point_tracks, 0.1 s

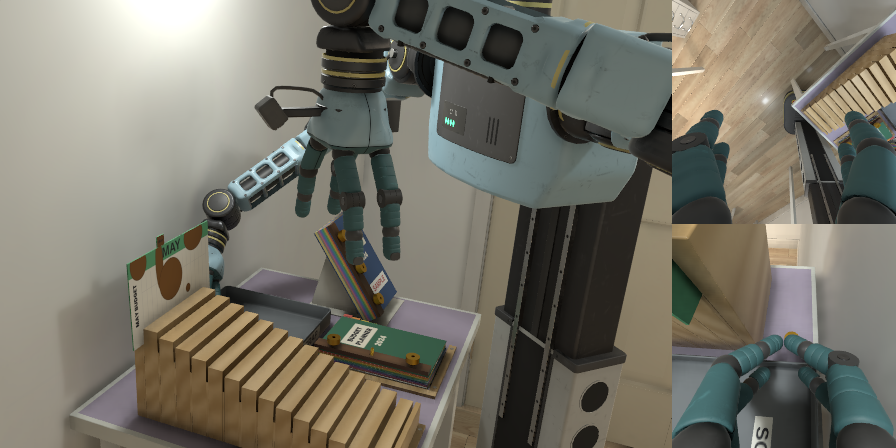R -280 165 1233, -24 87 -42, -96 -15 25, 0, tips 18 -8 131, 19 8 131, -19 23 131, -19 -22 131. L 8 0 658, -6 94 33, -40 -33 86, 112, tips 19 66 131, 19 -66 131, -19 -66 131, -19 66 131. Base. Camera 663, 6 -94 -33
0: (204.5, 254.4, 1.283)
1: (188.1, 313.5, 1.230)
2: (178.3, 311.5, 1.235)
3: (0.018, -0.008, 0.131)
4: (0.019, 0.008, 0.131)
5: (-0.019, 0.023, 0.131)
6: (-0.019, -0.022, 0.131)
10: (350.6, 101.2, 0.618)
11: (317.9, 203.1, 0.715)
12: (372.8, 247.1, 0.602)
13: (0.019, 0.066, 0.131)
14: (0.019, -0.066, 0.131)
15: (-0.019, -0.066, 0.131)
16: (-0.019, 0.066, 0.131)
base: (0.000, 0.000, 0.000)

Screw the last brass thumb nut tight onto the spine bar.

0: (200.4, 257.3, 1.276)
1: (183.8, 316.9, 1.223)
2: (173.9, 314.9, 1.228)
5: (-0.019, 0.022, 0.131)
6: (-0.019, -0.022, 0.130)
10: (350.8, 101.2, 0.618)
11: (317.9, 203.1, 0.715)
12: (372.9, 247.1, 0.602)
